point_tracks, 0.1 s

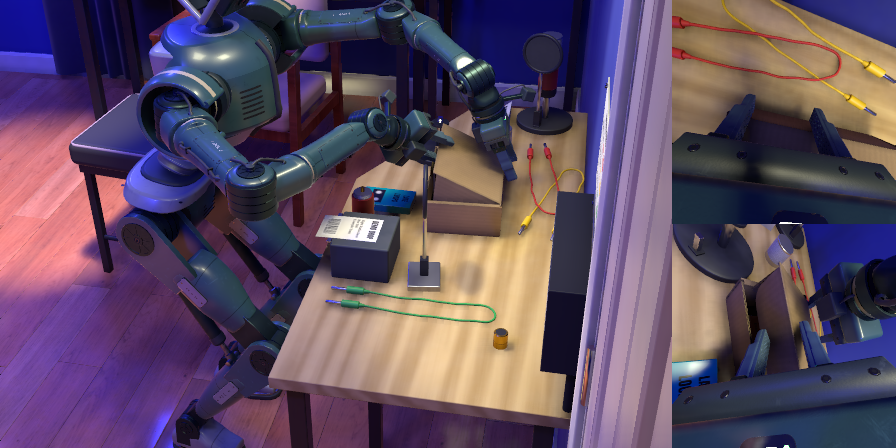R 212 -154 1960, 73 16 66, 60 -60 -52, 39. L 363 -122 1990, 41 80 43, -15 53 -83, 70. Base. Camera 1848, -4 -84 -54
0: (398.5, 134.6, 1.881)
1: (429.5, 156.9, 1.975)
2: (448.5, 138.3, 1.945)
10: (490.1, 115.2, 1.938)
11: (510.0, 174.9, 1.953)
12: (510.0, 154.3, 2.028)
base: (0.000, 0.000, 0.000)

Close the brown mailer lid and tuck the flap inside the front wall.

0: (397.3, 142.2, 1.890)
1: (428.2, 164.1, 1.985)
2: (446.8, 146.3, 1.955)
10: (490.1, 115.6, 1.938)
11: (509.9, 175.3, 1.953)
12: (509.9, 154.6, 2.028)
